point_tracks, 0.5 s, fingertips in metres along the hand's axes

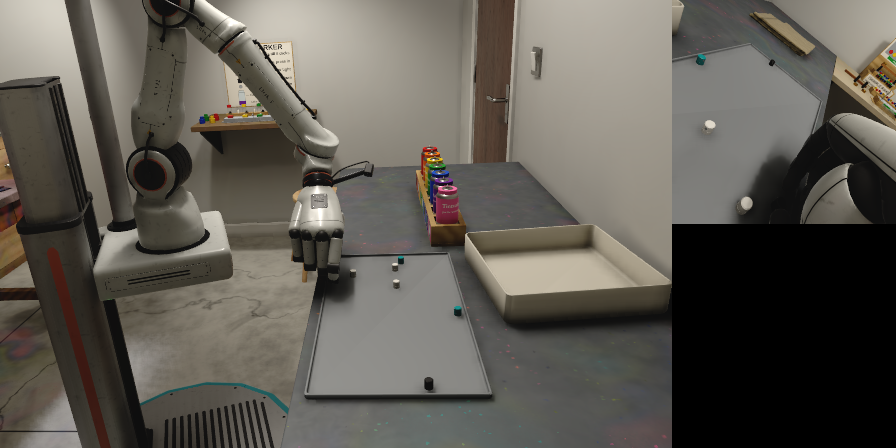R -5 115 1112, 7 96 28, -1 28 -96, 10, tips 24 44 154, 25 89 156, 9 61 105, -14 57 94, -30 55 84. Base. Camera 517, -6 -93 -36
0: (328.5, 222.9, 1.079)
1: (332.7, 275.6, 1.126)
2: (332.5, 281.1, 1.097)
3 thumb: (0.024, 0.044, 0.154)
4 index: (0.025, 0.089, 0.156)
5 middle: (0.009, 0.061, 0.105)
6 ring: (-0.014, 0.057, 0.094)
7 little: (-0.030, 0.055, 0.084)
base: (0.000, 0.000, 0.000)

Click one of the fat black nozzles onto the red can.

0: (328.8, 227.8, 1.082)
1: (333.0, 280.4, 1.128)
2: (332.9, 285.4, 1.102)
3 thumb: (0.024, 0.047, 0.153)
4 index: (0.025, 0.085, 0.155)
5 middle: (0.009, 0.062, 0.105)
6 ring: (-0.014, 0.057, 0.093)
7 little: (-0.029, 0.055, 0.084)
